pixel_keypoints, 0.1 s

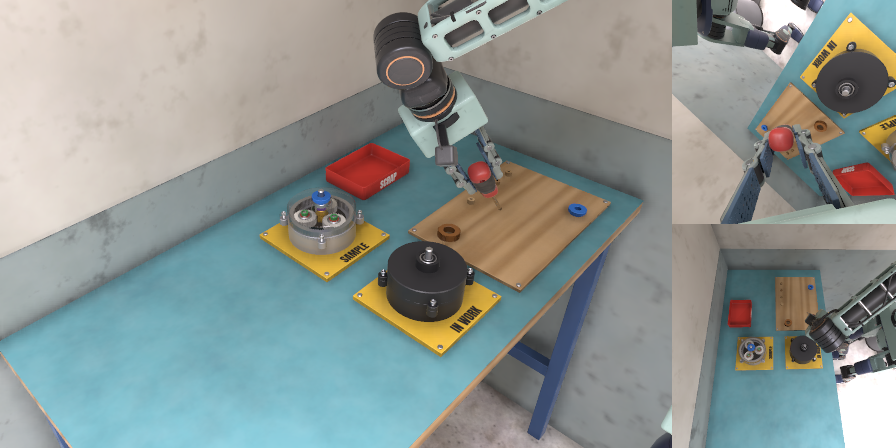R 220 -77 903, 50 45 73, -83 50 26, 32. Base. Camera 1583, -1 -80 -60

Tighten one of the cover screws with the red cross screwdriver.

R613334466642424460630434447
